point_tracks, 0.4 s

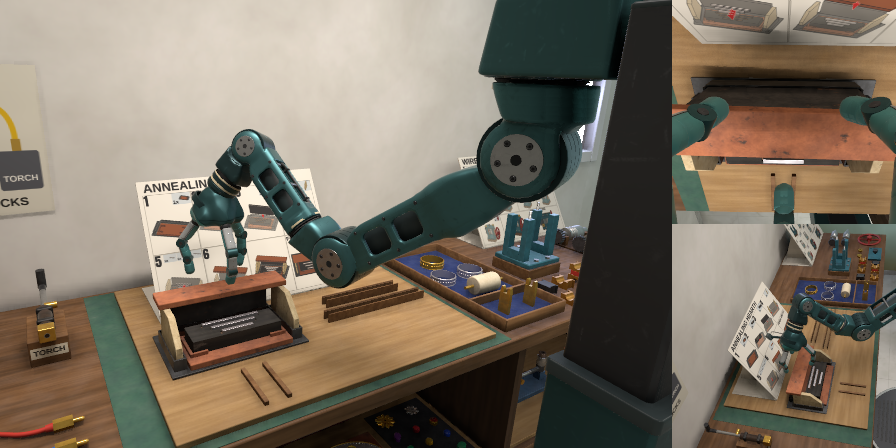R -228 85 960, -2 96 27, 100 1 4, 97, tips 0 -57 153, 50 29 153, -49 28 152. Base. Camera 1320, 3 -95 -30
0: (216.3, 206.7, 0.928)
1: (188.5, 265.9, 0.957)
2: (248.8, 266.5, 0.963)
3: (0.000, -0.057, 0.153)
4: (0.050, 0.029, 0.153)
5: (-0.049, 0.028, 0.152)
base: (0.000, 0.000, 0.000)

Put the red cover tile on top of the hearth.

0: (214.9, 174.4, 0.909)
1: (186.5, 235.9, 0.939)
2: (248.3, 236.6, 0.944)
4: (0.049, 0.029, 0.153)
